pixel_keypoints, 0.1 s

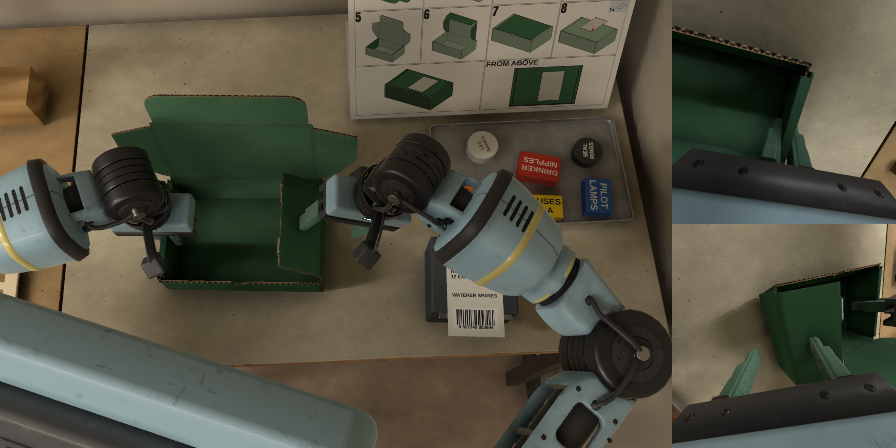R -5 2 941, -44 29 85, -90 -15 -42, 70. L -247 19 999, 2 32 95, -100 -1 2, 9. Base. Camera 978, -1 -33 -94

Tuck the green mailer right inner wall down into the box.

R523464512509511509456497511 L314477504328518504344519504 B500500500
